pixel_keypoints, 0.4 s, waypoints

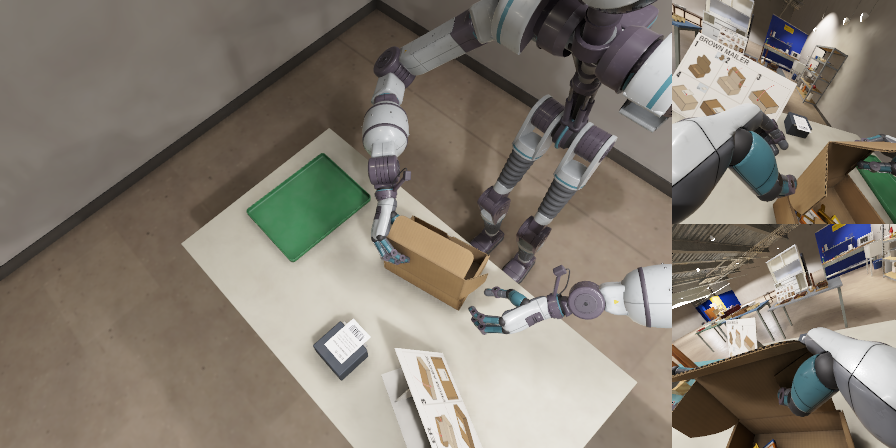R 203 86 1430, 63 76 17, -71 65 -28, 8, tips 18 46 151, 30 73 154, 6 74 154. L 395 212 1340, -56 -18 81, 64 -71 29, 46, tips 21 -25 153, 30 -92 154, 6 -92 155. Base. Camera 2291, -10 -47 -88

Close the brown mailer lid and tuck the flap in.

R544497500572540499567547501t505509498i500492497m500494498 L678619512648583511633614509t500500500i500500500m500500500 B500500500
